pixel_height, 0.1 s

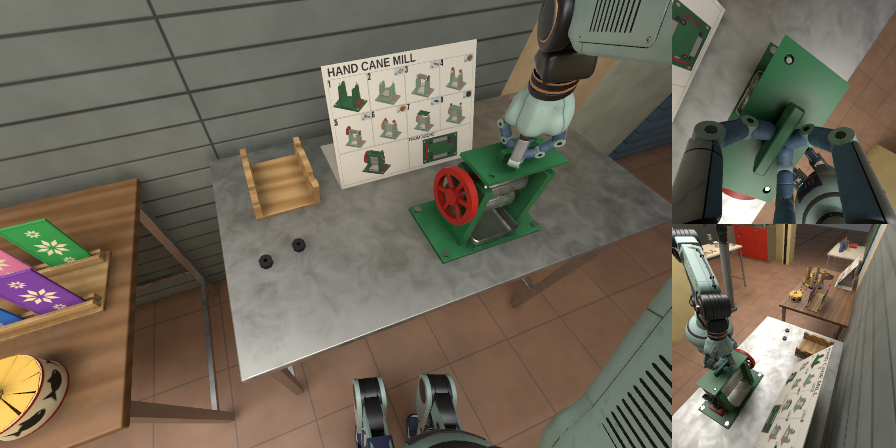R 355 377 423, 24 97 9, 37 -1 -93, 8, tips 0 -19 133, 3 6 131, -9 6 131. Base. Camera 593, 0 82 57, 100 0 0

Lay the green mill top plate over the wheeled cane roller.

R518157213500500500492t500519486i483482477m517488482 B500500500
